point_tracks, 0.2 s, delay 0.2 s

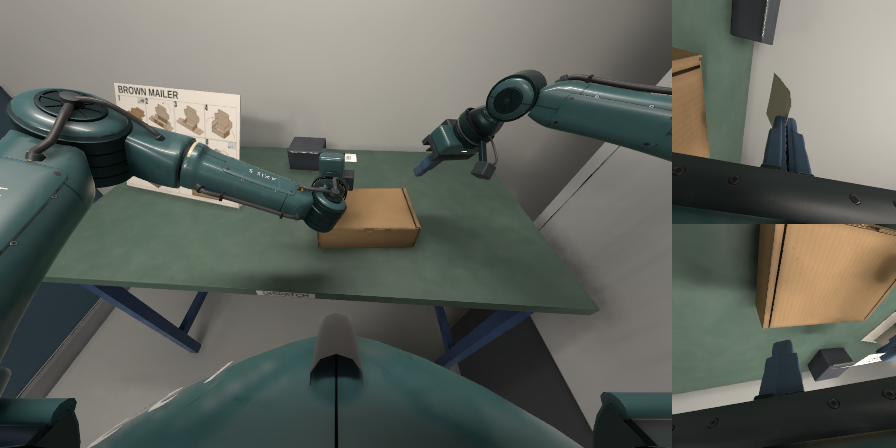R 196 -125 521, -36 33 87, -89 15 -43, 0. L 3 -153 542, 11 -62 78, 2 -78 -62, 0. Base. Head 0 46. Camera 446, 0 -70 -72
0: (464.0, 134.5, 0.416)
1: (422.4, 169.0, 0.525)
2: (416.2, 169.4, 0.516)
10: (329.8, 183.7, 0.449)
11: (336.4, 155.7, 0.536)
12: (336.2, 163.7, 0.548)
base: (0.000, 0.000, 0.000)
head: (0.001, 0.798)

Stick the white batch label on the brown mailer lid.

0: (463.9, 134.7, 0.416)
1: (422.3, 169.2, 0.525)
2: (416.1, 169.6, 0.517)
10: (361.5, 208.6, 0.400)
11: (361.3, 174.5, 0.489)
12: (360.5, 182.7, 0.501)
